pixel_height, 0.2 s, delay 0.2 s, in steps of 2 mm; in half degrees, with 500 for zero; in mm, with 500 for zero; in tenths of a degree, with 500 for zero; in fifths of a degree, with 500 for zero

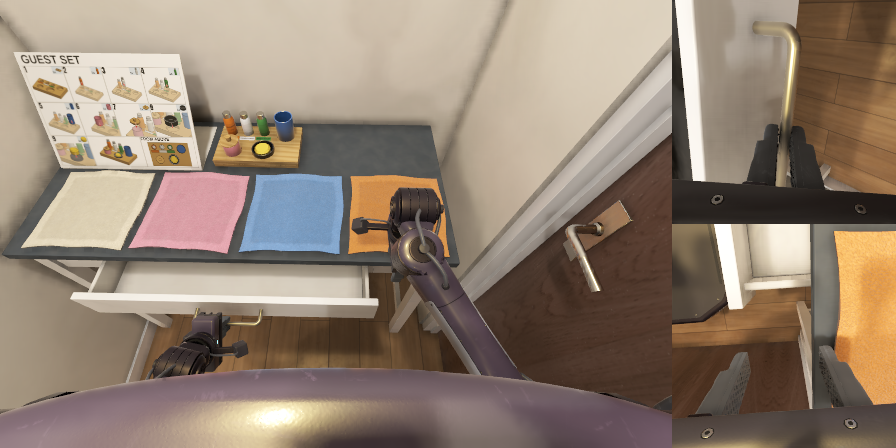R 130 622 292, 0 100 -1, 0 1 100, 59. L -271 763 196, 1 81 58, -1 58 -81, 10. Base. Head 0 57. Camera 1488, 0 84 54, 100 0 0

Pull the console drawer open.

R394262433500500500500 L219343363498500501490 B500500500 E500500
